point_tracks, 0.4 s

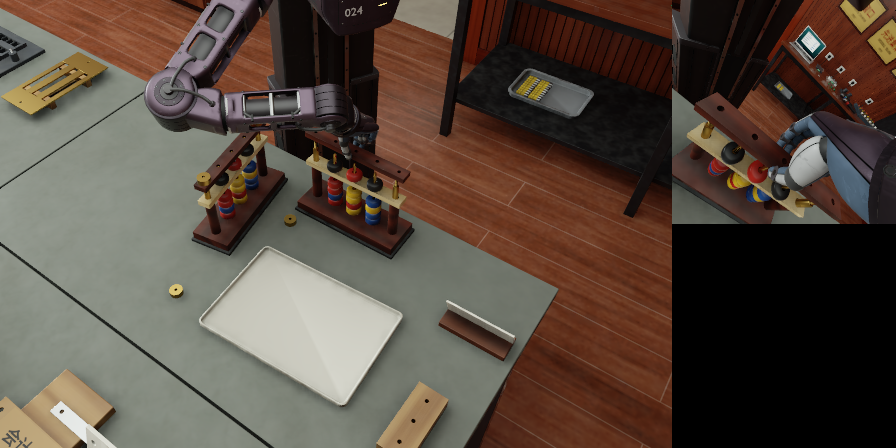R 35 -150 1264, 1 66 75, 58 -61 54, 22, tips 12 22 104, 20 57 105, 6 57 105, -9 35 47, -18 35 43. Base. Camera 1061, -1 -66 -75
0: (353.4, 100.6, 1.174)
1: (346.6, 154.5, 1.253)
2: (358.4, 143.1, 1.275)
3: (0.012, 0.022, 0.104)
4: (0.020, 0.057, 0.105)
5: (0.006, 0.057, 0.105)
6: (-0.009, 0.035, 0.047)
7: (-0.018, 0.035, 0.043)
base: (0.000, 0.000, 0.000)

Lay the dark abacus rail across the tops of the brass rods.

0: (351.5, 100.9, 1.176)
1: (348.0, 153.0, 1.258)
2: (355.7, 145.4, 1.273)
3: (0.016, 0.050, 0.093)
4: (0.018, 0.042, 0.100)
5: (0.004, 0.043, 0.099)
6: (-0.008, 0.035, 0.047)
